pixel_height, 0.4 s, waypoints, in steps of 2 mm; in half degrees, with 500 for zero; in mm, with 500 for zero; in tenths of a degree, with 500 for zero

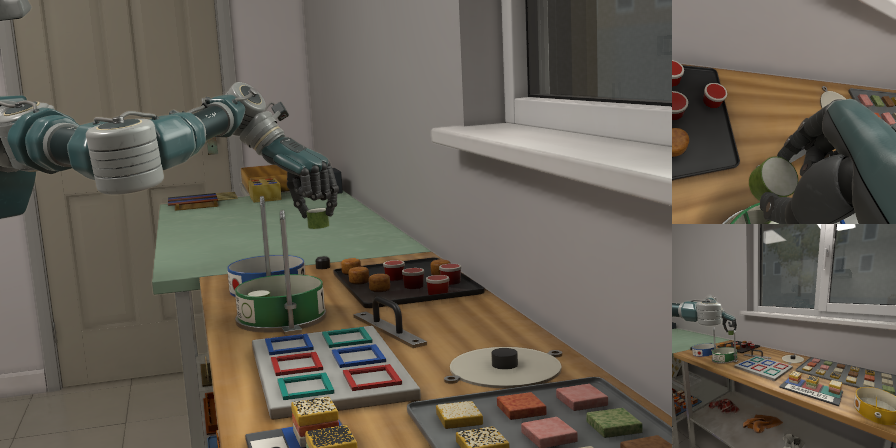R -50 251 1491, 13 99 7, 88 -8 -46, 18, tips 15 23 124, 15 69 125, 7 43 69, -10 41 61, -22 40 55. Base. Camera 1272, -1 18 98, 100 7 0

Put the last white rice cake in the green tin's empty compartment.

R286238486499499501485t502504499i500496500m500500501r500500500l501500499 B500500500
